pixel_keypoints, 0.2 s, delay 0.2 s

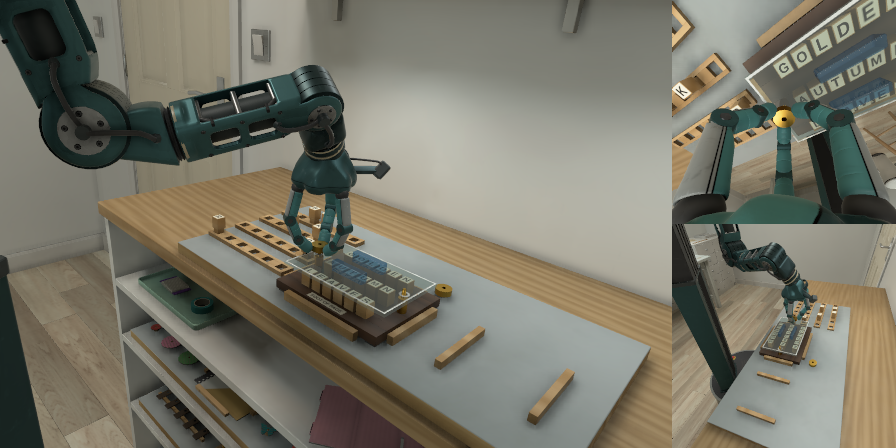R -25 30 766, -7 93 37, -28 34 -90, 22, tips 0 -19 152, 17 10 152, -17 10 153. Base. Camera 402, 6 -93 -37

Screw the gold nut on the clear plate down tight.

R487416500495521492470529508t500497501i501501500m499501500 B500500500
